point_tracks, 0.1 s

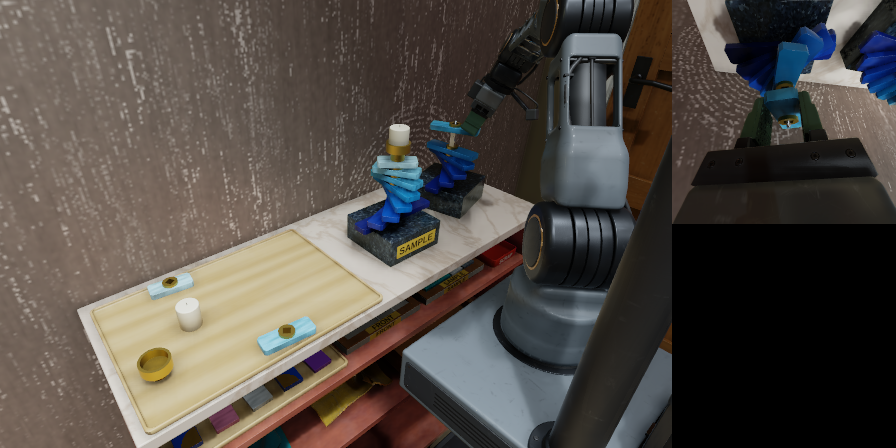R 327 -238 1073, -35 69 63, -45 47 -76, 35. Base. Camera 581, -1 -85 -53
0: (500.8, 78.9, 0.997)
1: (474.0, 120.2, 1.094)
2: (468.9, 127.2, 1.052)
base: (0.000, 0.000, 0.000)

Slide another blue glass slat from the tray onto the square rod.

0: (499.0, 89.4, 1.009)
1: (471.0, 131.6, 1.093)
2: (469.2, 134.2, 1.078)
